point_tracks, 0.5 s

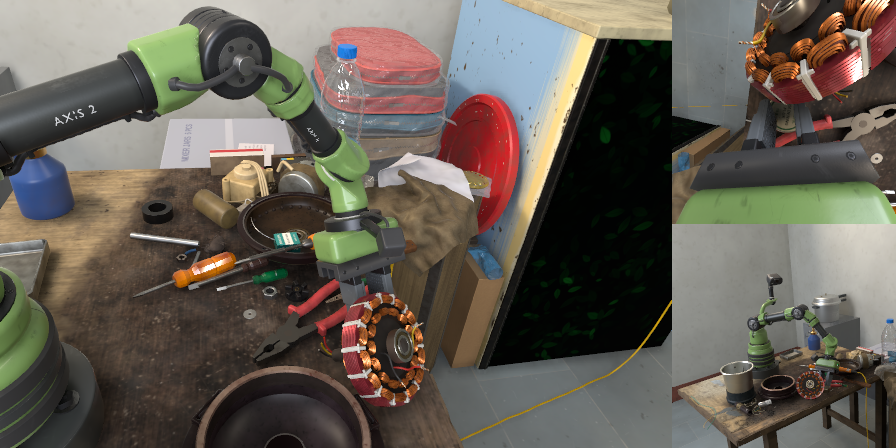R 42 102 598, 20 97 14, -85 24 -47, 24. Camera 455, 7 -83 -56
0: (350.6, 211.2, 0.581)
1: (383.6, 300.3, 0.608)
2: (354.2, 311.8, 0.588)

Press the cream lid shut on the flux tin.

0: (349.3, 217.0, 0.584)
1: (382.1, 305.5, 0.611)
2: (352.9, 317.0, 0.590)
